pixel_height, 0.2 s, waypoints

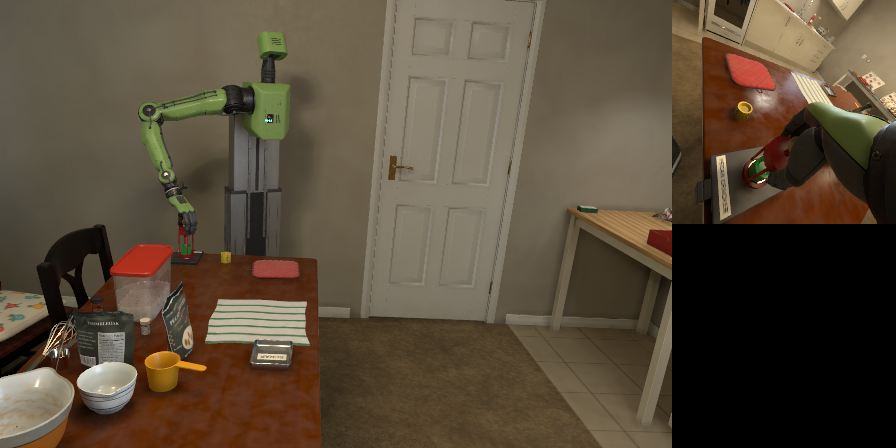R -565 642 2020, 1 100 -4, 77 -3 -64, 55, tips 15 12 125, 21 81 126, 3 82 126, -12 78 122. Base. Camera 773, 2 28 96, 100 -6 0

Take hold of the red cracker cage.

R186228130502507500484t501511499i500495499m501494498r500499500 B500500500
